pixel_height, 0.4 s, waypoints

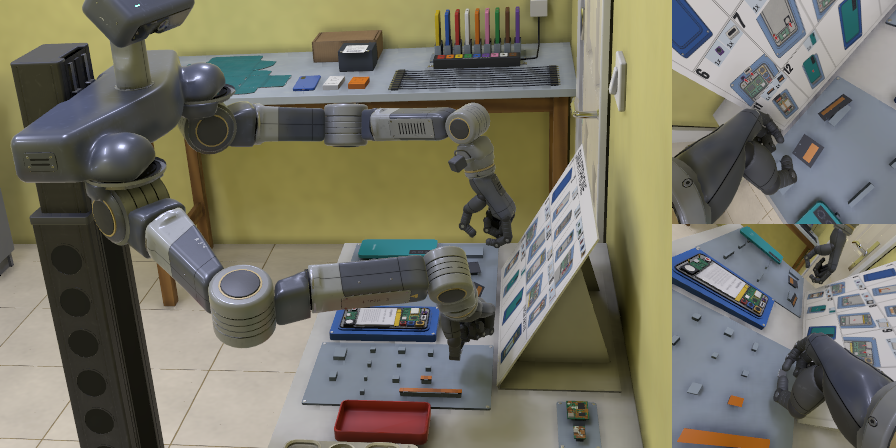R 137 868 1423, 0 100 2, 34 -2 94, 2, tips 17 34 106, 18 58 108, 7 43 69, -9 41 61, -21 40 55. L 217 837 1786, -37 92 13, -84 -39 39, 11, tips 18 -28 107, 18 -65 108, 6 -44 74, -10 -40 66, -21 -39 60. Base. Camera 895, -3 40 92, 100 8 0

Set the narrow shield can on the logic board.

R428323027500487500499t501502499i501497498m500500500r500500500l500500500 L478241059500500500501t500500500i500500500m500500501r500500499l500500500
